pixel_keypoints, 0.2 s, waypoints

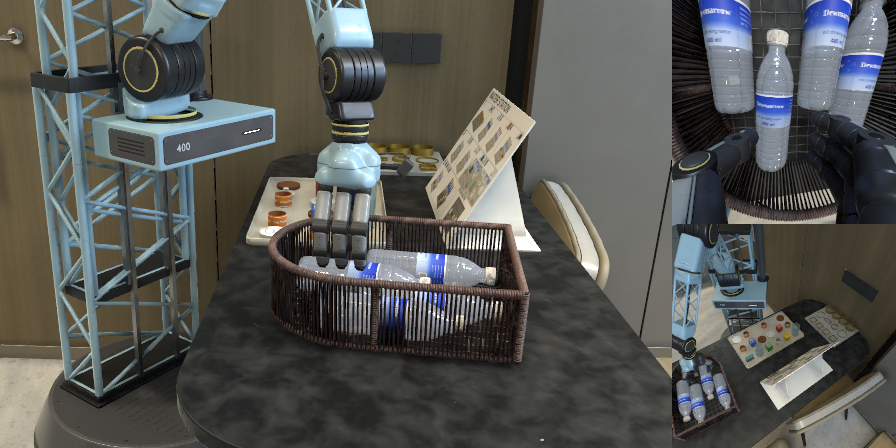R 18 37 1185, -3 97 26, -19 25 -95, 67, tips 0 -47 176, 30 44 178, 0 44 178, -30 44 178. Base. Camera 523, 2 -94 -33

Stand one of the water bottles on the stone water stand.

R504427500506519504498545509t500501500i500501499m500501499r500501499 B500500500
